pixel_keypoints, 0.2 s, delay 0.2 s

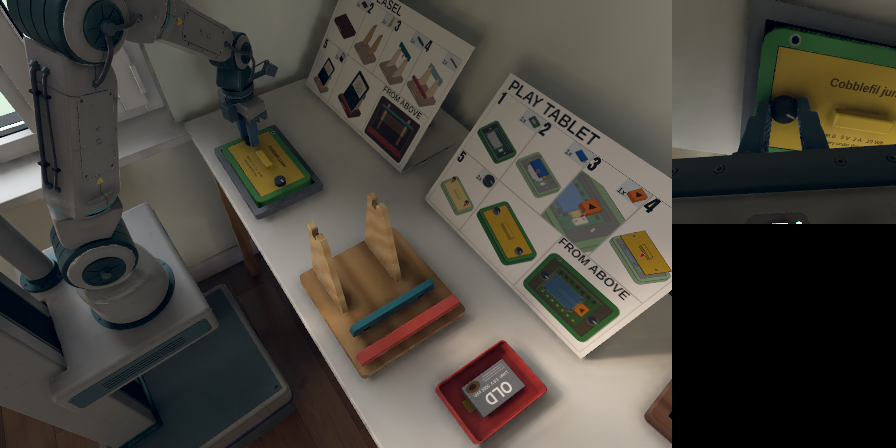R -206 -206 991, 1 60 80, 74 53 -42, 24. Camera 1473, -2 -60 -80

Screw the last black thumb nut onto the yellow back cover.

R403306500414366497412374503
